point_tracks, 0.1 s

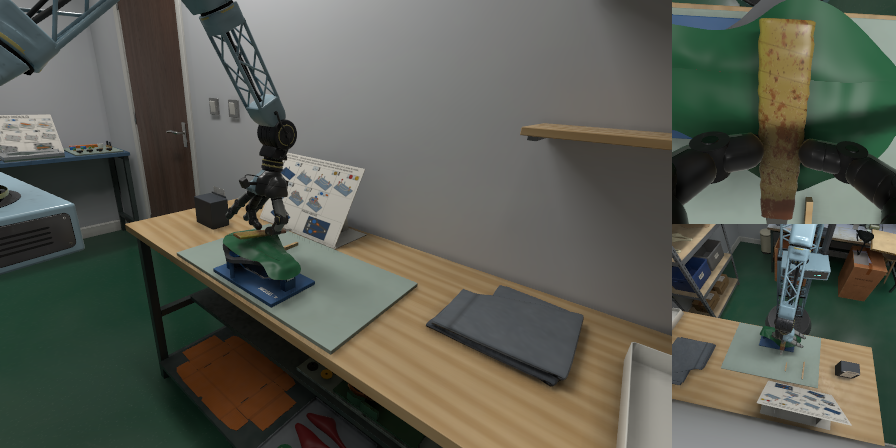R -212 20 998, -18 96 20, -76 -27 59, 25, tips 0 -27 159, 30 126 155, 0 21 160, -30 120 161. Base. Camera 514, 4 -93 -36
0: (267.8, 189.1, 0.974)
1: (266.8, 232.0, 0.985)
2: (257.0, 227.7, 1.011)
3: (0.000, -0.027, 0.159)
4: (0.030, 0.126, 0.155)
5: (0.000, 0.021, 0.160)
6: (-0.030, 0.120, 0.161)
base: (0.000, 0.000, 0.000)

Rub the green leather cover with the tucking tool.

0: (275.2, 190.7, 0.997)
1: (270.0, 232.0, 1.003)
2: (263.3, 229.2, 1.021)
3: (0.000, -0.019, 0.156)
5: (0.000, 0.010, 0.155)
6: (-0.030, 0.124, 0.157)
